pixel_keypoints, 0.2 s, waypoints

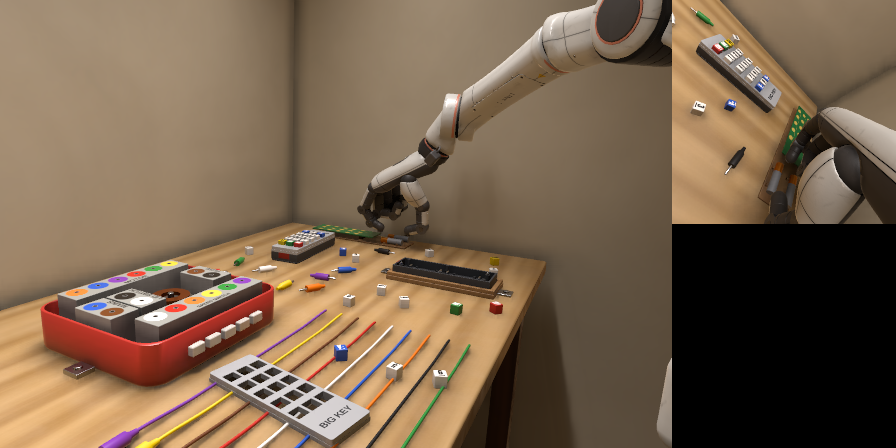R 130 22 1104, 6 93 36, -87 -13 48, 28, tips 23 32 155, 23 101 156, 9 62 106, -14 57 94, -30 56 85. Base. Camera 281, 3 -98 -21

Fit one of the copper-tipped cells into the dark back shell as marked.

R556437501568518500545512503t500500500i500500500m500500501r500500500l500499500 B500500500
